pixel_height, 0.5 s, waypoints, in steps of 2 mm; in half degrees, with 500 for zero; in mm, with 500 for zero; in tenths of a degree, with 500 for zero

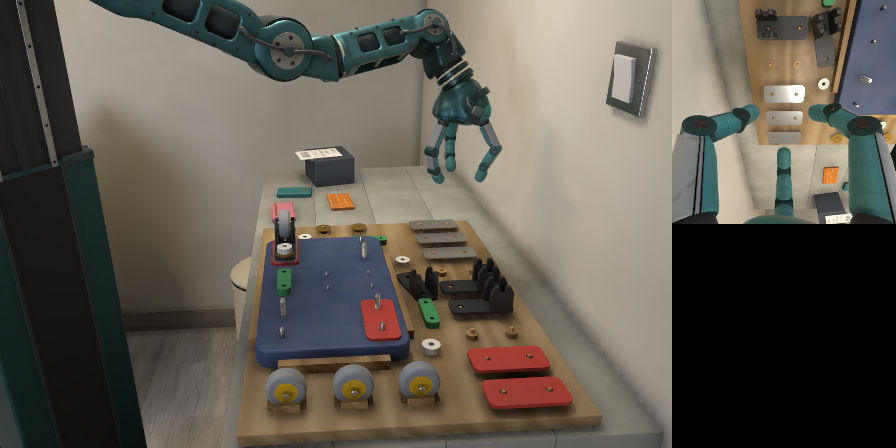R 212 327 991, 0 100 0, -89 0 45, 65, tips 0 -41 153, 35 20 153, -35 20 152. Base. Camera 1323, -1 40 92, 100 1 0

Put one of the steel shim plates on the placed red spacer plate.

R451231438500500500501t500500500i500500500m500500500 B500500500
